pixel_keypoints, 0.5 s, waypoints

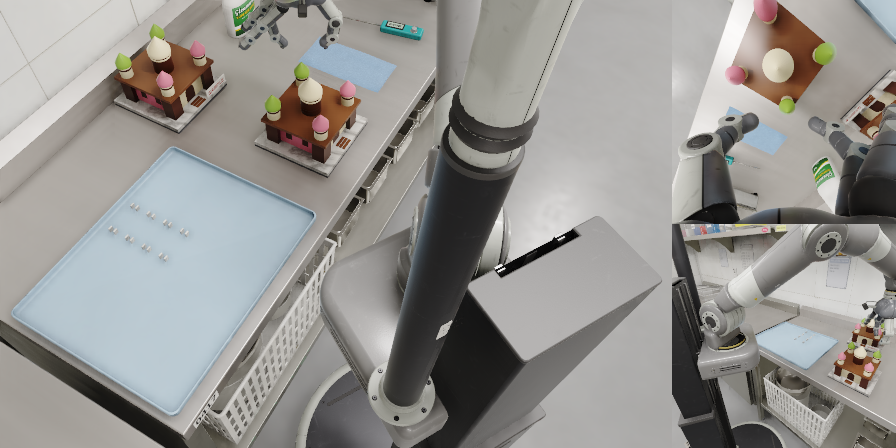R -71 -399 1239, -1 55 83, -100 1 -2, 67, tips 0 -46 173, 30 124 157, 0 44 175, -30 124 157. Base. Camera 1031, 1 -56 -83

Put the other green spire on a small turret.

R480168437504244442458244442t500498502i500499501m500502502r500499501 B500500500
